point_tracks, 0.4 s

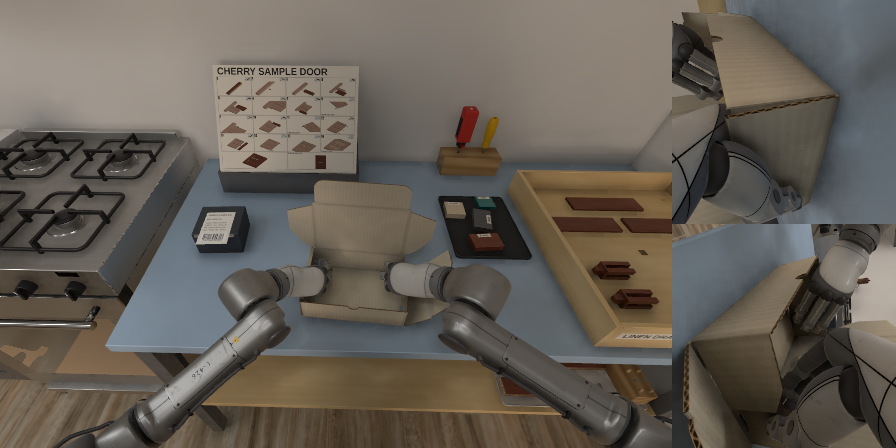R 150 127 754, 8 4 100, -99 -9 8, 5, tips 17 39 134, 25 61 135, 8 59 134, -11 58 131. L -62 117 793, -2 -18 98, -100 -8 -4, 4, tips 17 -41 135, 26 -61 135, 6 -62 132, -11 -61 130. Base. Camera 670, 0 -71 -70
0: (406.7, 285.6, 0.634)
1: (404.7, 278.0, 0.753)
2: (394.0, 276.9, 0.755)
3: (0.017, 0.039, 0.134)
4: (0.025, 0.061, 0.135)
5: (0.008, 0.059, 0.134)
6: (-0.011, 0.058, 0.131)
10: (306.4, 289.0, 0.675)
11: (304.8, 270.1, 0.792)
12: (314.4, 270.9, 0.793)
13: (0.017, -0.041, 0.135)
14: (0.026, -0.061, 0.135)
15: (0.006, -0.062, 0.132)
16: (-0.011, -0.061, 0.130)
base: (0.000, 0.000, 0.000)

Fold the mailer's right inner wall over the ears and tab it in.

0: (427.0, 254.1, 0.601)
1: (425.6, 267.4, 0.713)
2: (401.1, 263.8, 0.717)
3: (0.014, 0.025, 0.135)
4: (0.025, 0.076, 0.136)
5: (0.007, 0.076, 0.135)
6: (-0.011, 0.076, 0.132)
10: (307.5, 290.0, 0.680)
11: (305.6, 271.4, 0.797)
12: (313.7, 272.0, 0.798)
13: (0.022, -0.080, 0.116)
14: (0.021, -0.041, 0.126)
15: (0.006, -0.060, 0.131)
16: (-0.011, -0.058, 0.129)
